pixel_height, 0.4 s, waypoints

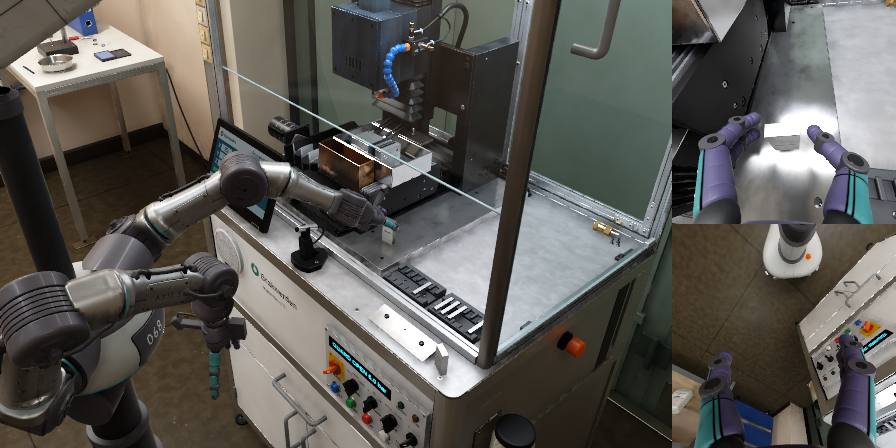R -183 706 655, 0 100 0, 11 0 99, 83, tips 0 -50 96, 8 49 97, -8 49 97. L 106 765 1141, 54 59 61, 65 16 -74, 38, tips 0 25 96, 8 -24 97, -8 -25 97. Camera 849, -1 56 83, 100 2 0

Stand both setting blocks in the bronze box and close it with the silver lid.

R223366143i500500500m500500500 L389219081497501499499t500500500i500500500m500500500
